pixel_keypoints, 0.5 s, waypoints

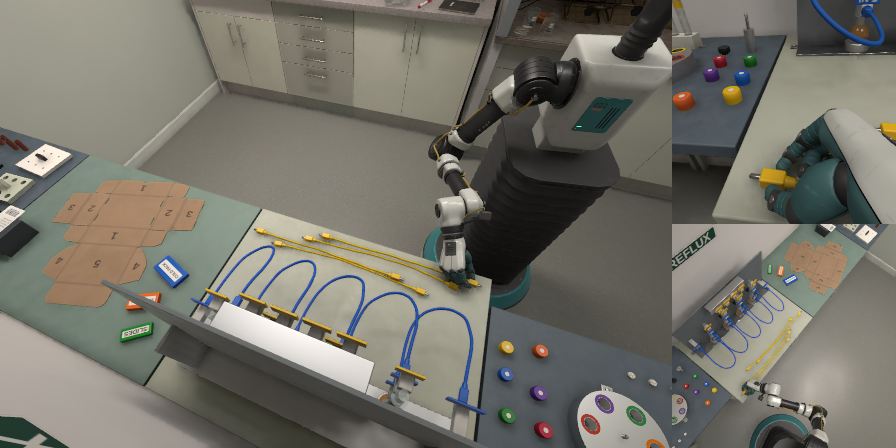R 398 169 894, 55 75 36, -52 65 -55, 6, tips 16 32 123, 16 61 124, 6 44 73, -10 40 65, -21 39 59. Base. Camera 1679, -4 -57 -82

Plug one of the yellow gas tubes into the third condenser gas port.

R617540501633581498632587503t502525491i505476491m500500498r500500498l501500497 B500500500
